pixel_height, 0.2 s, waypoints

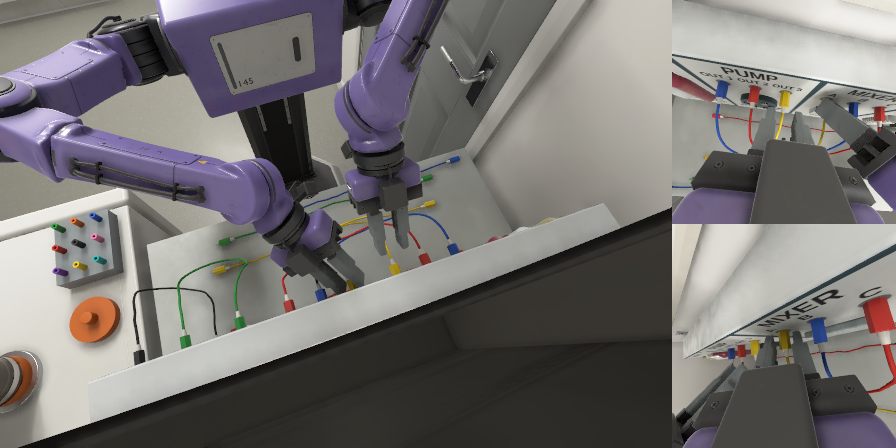R 21 523 108, 64 62 -44, -76 59 -27, 25. L 86 493 165, 19 77 -61, -95 0 -31, 25. Base. Camera 776, 0 93 37, 100 0 0

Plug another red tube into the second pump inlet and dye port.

R342276261500500500500 L390239284500499500500 B500500500
